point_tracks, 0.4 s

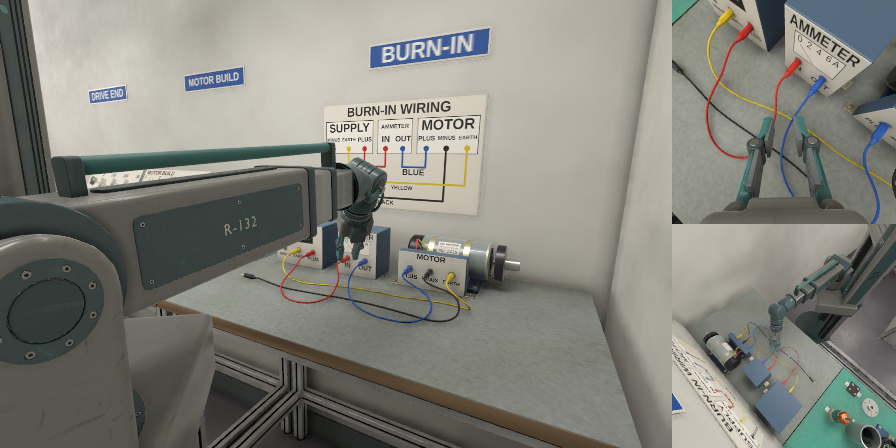R 29 70 862, -12 69 72, 98 -4 19, 25. Base. Camera 337, 0 -98 -19
0: (354.4, 217.4, 0.775)
1: (337.7, 252.4, 0.857)
2: (355.8, 251.4, 0.866)
base: (0.000, 0.000, 0.000)

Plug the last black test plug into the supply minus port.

0: (316.1, 217.6, 0.824)
1: (294.7, 252.5, 0.889)
2: (310.6, 250.0, 0.912)
